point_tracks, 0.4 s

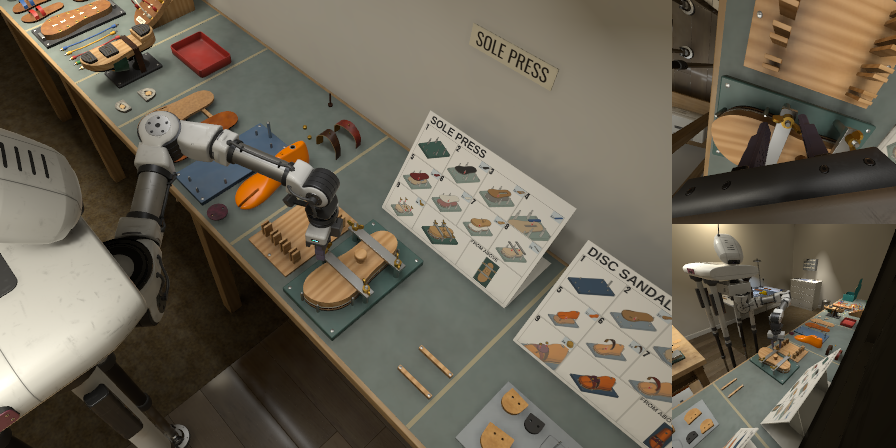R -30 57 1334, 1 60 80, 27 -77 57, 40. Base. Camera 2043, -1 -59 -80
0: (321.2, 216.4, 1.238)
1: (319.0, 256.5, 1.317)
2: (326.1, 236.7, 1.351)
base: (0.000, 0.000, 0.000)

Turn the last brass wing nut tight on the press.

0: (322.6, 229.8, 1.216)
1: (323.9, 269.9, 1.295)
2: (324.2, 248.5, 1.330)
base: (0.000, 0.000, -0.001)
